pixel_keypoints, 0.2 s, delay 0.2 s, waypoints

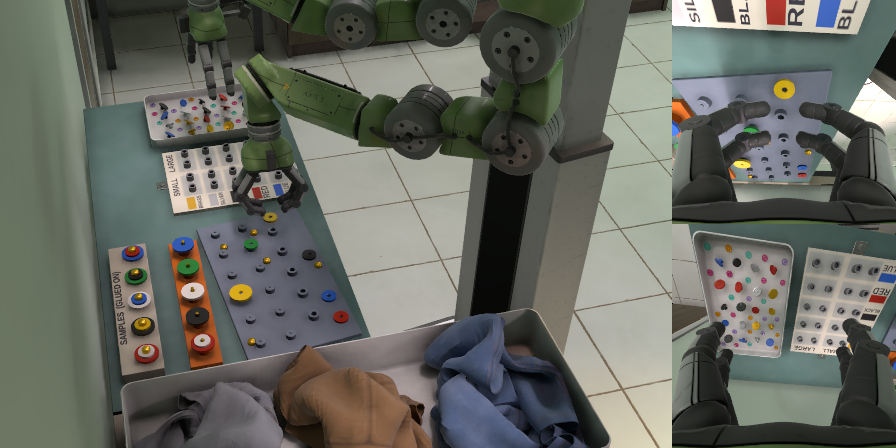R -252 -303 1918, 0 76 65, 38 60 -70, 126, tips 18 -74 147, 18 74 147, -18 74 147, -18 -74 147. L -119 -25 1777, 5 89 45, 97 -16 21, 28, tips 18 22 131, 18 -22 131, -18 -22 130, -18 22 130. Base. Camera 1174, 0 -76 -65

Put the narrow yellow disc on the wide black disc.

R369194500364248500385301500 L428397511448484505424492505t500500499i500500500m500500500r500500500 B500500500
